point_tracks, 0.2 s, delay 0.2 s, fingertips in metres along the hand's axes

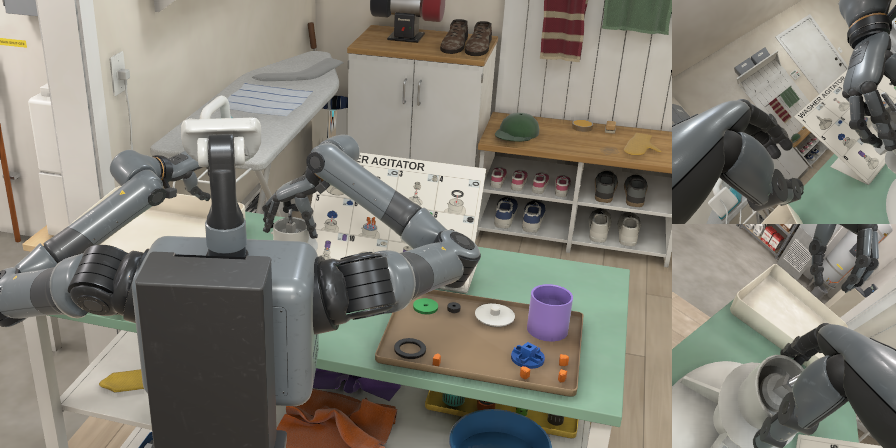R -101 10 2038, -2 88 47, -94 -17 29, 91, tips 16 -6 124, 29 101 125, 6 101 125, -13 42 61. L -277 -86 2045, 39 52 76, -55 79 -26, 36, tips 17 -20 123, 26 -73 124, 6 -73 124, -15 -73 121. Base. Camera 1161, 1 -89 -46
0: (289.7, 178.8, 1.982)
1: (313.2, 231.7, 2.022)
2: (267.2, 223.1, 2.054)
3 thumb: (0.016, -0.006, 0.124)
4 index: (0.029, 0.101, 0.125)
5 middle: (0.006, 0.101, 0.125)
6 ring: (-0.013, 0.042, 0.061)
10: (184.2, 154.0, 1.954)
11: (204.3, 194.7, 2.037)
12: (218.9, 175.3, 2.052)
13 thumb: (0.017, -0.020, 0.123)
14 index: (0.026, -0.073, 0.124)
15 middle: (0.006, -0.073, 0.124)
16 ring: (-0.015, -0.073, 0.121)
base: (0.000, 0.000, 0.000)

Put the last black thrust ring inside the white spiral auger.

0: (289.7, 177.2, 1.980)
1: (313.5, 230.2, 2.020)
2: (266.9, 221.6, 2.053)
3 thumb: (0.016, -0.008, 0.124)
5 middle: (0.006, 0.102, 0.125)
6 ring: (-0.013, 0.040, 0.066)
10: (184.3, 154.0, 1.953)
11: (204.4, 194.6, 2.037)
12: (218.9, 175.3, 2.052)
